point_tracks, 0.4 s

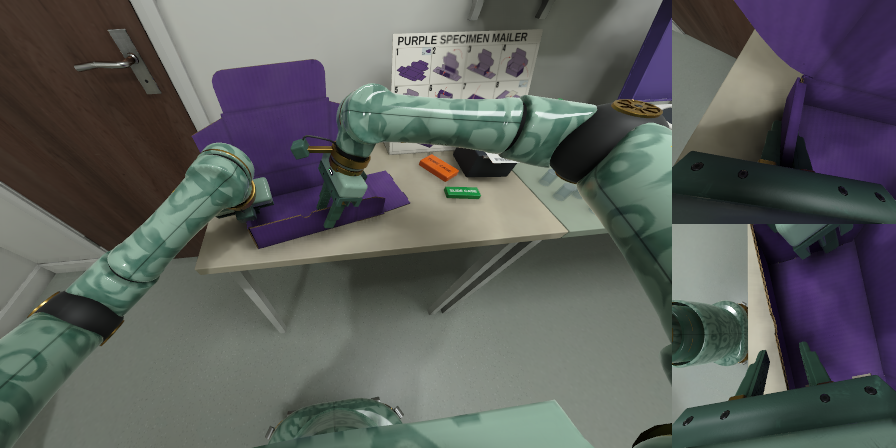R -21 -22 478, -32 67 67, -33 -74 58, 43. L -200 -34 532, -16 18 97, 94 -27 20, 9. Base. Head -7 52. Camera 421, 0 -61 -79
0: (344.6, 165.2, 0.398)
1: (329.7, 223.5, 0.460)
2: (320.8, 202.4, 0.497)
10: (237.5, 193.4, 0.415)
11: (257.2, 207.1, 0.535)
12: (244.5, 210.3, 0.529)
base: (0.000, 0.000, 0.000)
head: (-0.120, 0.908)

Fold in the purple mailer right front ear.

0: (389.7, 142.9, 0.360)
1: (366.5, 224.0, 0.381)
2: (341.8, 181.3, 0.467)
10: (229.6, 189.6, 0.417)
11: (256.0, 202.7, 0.537)
12: (244.4, 205.3, 0.534)
